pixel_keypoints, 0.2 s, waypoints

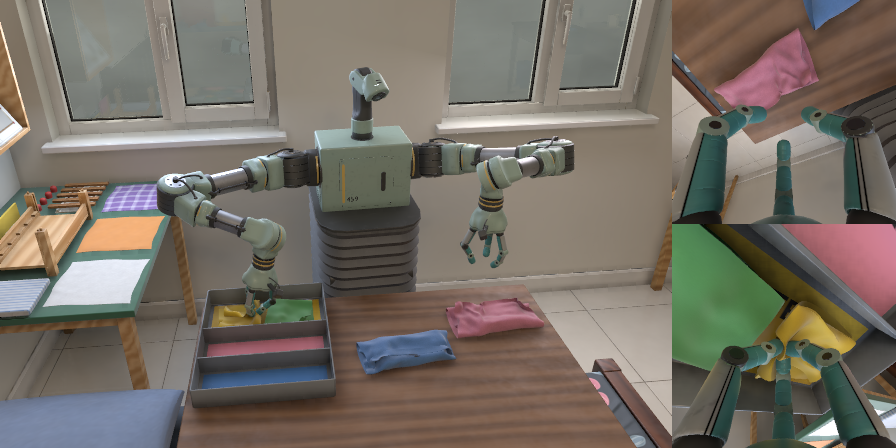R -224 240 1565, -20 88 43, -97 -13 -20, 2, tips 0 -10 146, 6 5 146, -9 4 145. L 390 89 1495, 2 88 47, -99 8 -10, 46, tips 0 31 147, 27 -15 147, -27 -16 147. Base. Camera 973, -2 -88 -47

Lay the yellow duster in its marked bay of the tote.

R420576501424631503408630501t500524484i472482476m527486479 L651488500633550500659547500t500500500i499500500m500500500 B500500500
